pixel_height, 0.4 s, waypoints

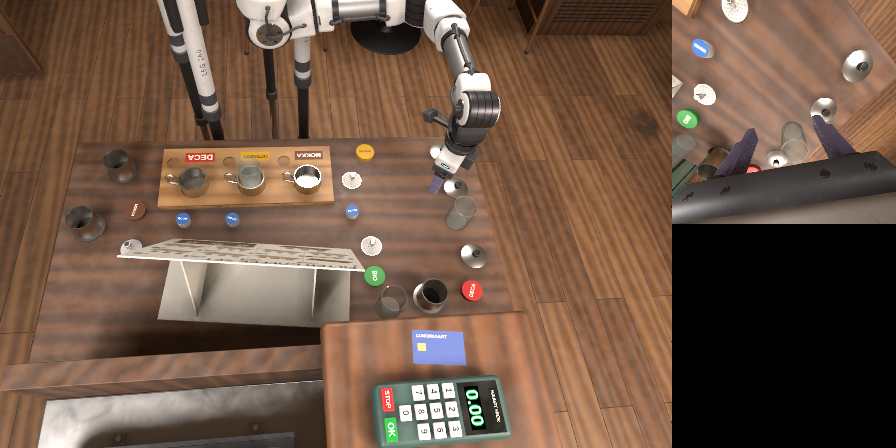R 306 826 546, 0 100 0, 54 0 84, 77. Base. Camera 973, 7 89 45, 100 -7 0

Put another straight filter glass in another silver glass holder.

R471194134499510499503 B500500500
